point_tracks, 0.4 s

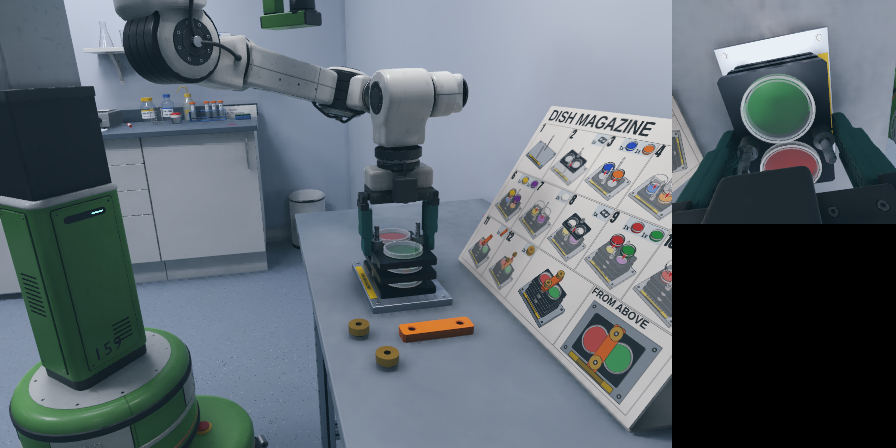R 97 30 723, 4 95 32, -99 8 -13, 90. Base. Camera 333, -4 -95 -31
0: (397.1, 167.1, 0.685)
1: (430.1, 239.1, 0.730)
2: (362.5, 245.1, 0.716)
base: (0.000, 0.000, 0.000)

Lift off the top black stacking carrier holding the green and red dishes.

0: (397.0, 163.3, 0.684)
1: (426.2, 236.0, 0.728)
2: (366.8, 241.4, 0.715)
